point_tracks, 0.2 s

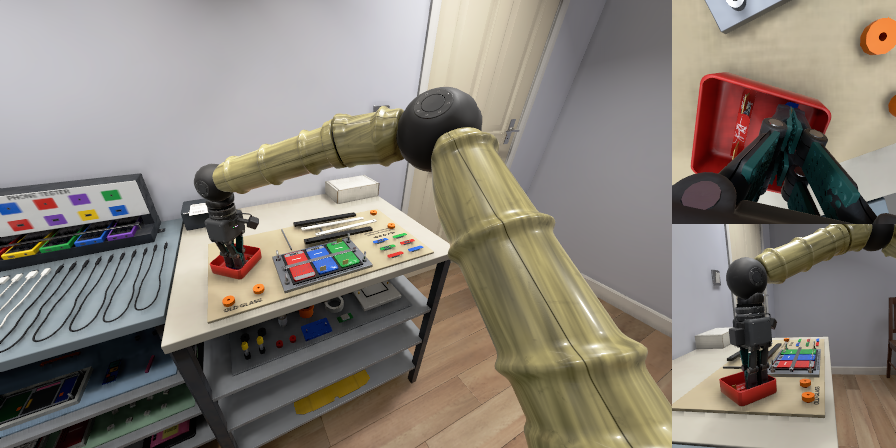R -281 105 688, 0 87 49, -28 47 -84, 0. Camera 474, 0 -87 -50
0: (224.8, 223.1, 0.630)
1: (236.5, 258.4, 0.697)
2: (232.0, 262.7, 0.680)

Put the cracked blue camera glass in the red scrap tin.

0: (225.1, 225.7, 0.632)
1: (238.4, 259.1, 0.706)
2: (230.6, 266.6, 0.677)
